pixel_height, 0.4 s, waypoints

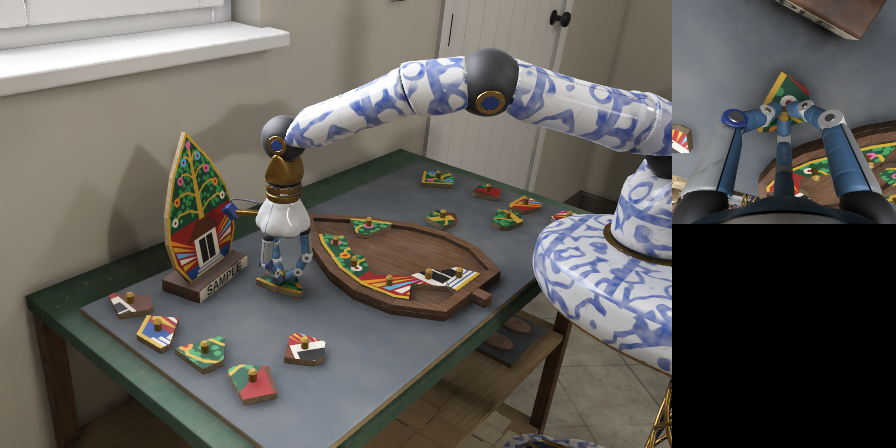R -60 612 1002, 1 100 0, 56 -1 83, 7, tips 0 -11 147, 10 6 147, -10 6 147. Base. Camera 653, 3 45 89, 100 -6 0

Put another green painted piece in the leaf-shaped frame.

R281256073500500500493t500509496i488493494m512493493 B500500500
